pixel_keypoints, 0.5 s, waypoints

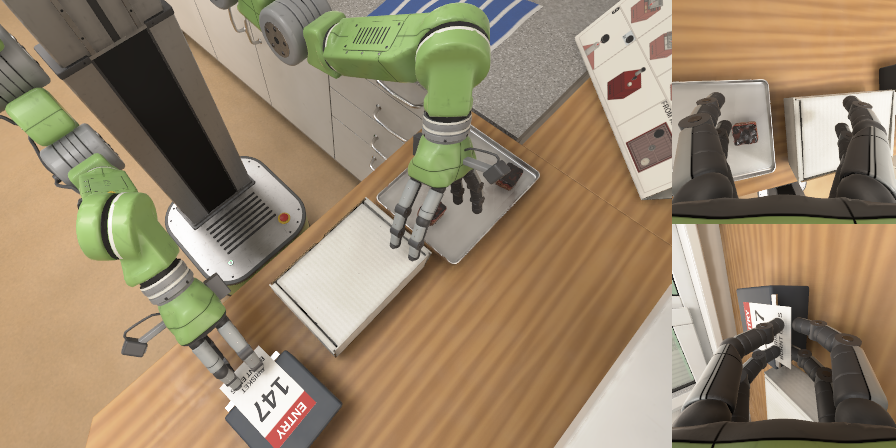R -131 204 543, 49 80 34, -47 -9 88, 8, tips 18 -7 147, 18 17 146, -18 7 148, -18 -12 147. L 157 -2 595, 10 77 63, -77 46 -44, 126, tips 18 74 146, 18 -74 147, -18 -74 147, -18 74 147. Base. Camera 652, -4 -42 -91

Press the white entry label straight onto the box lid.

R341611404401718416397707409t500501499i500495499m500495497r500508498 L606394500t500501500i500500500m500500500r500500500 B500500500
